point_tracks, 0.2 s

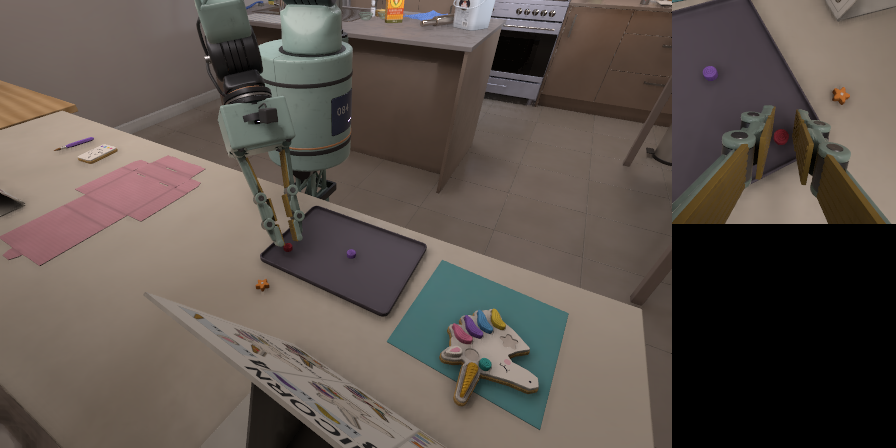R -96 14 685, 26 96 9, -90 28 -35, 23. Camera 486, 0 -78 -62
0: (267.4, 169.2, 0.675)
1: (295.4, 227.2, 0.693)
2: (274.2, 233.6, 0.678)

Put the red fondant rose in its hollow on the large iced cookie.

0: (268.0, 173.4, 0.681)
1: (295.7, 230.9, 0.698)
2: (274.7, 237.3, 0.683)
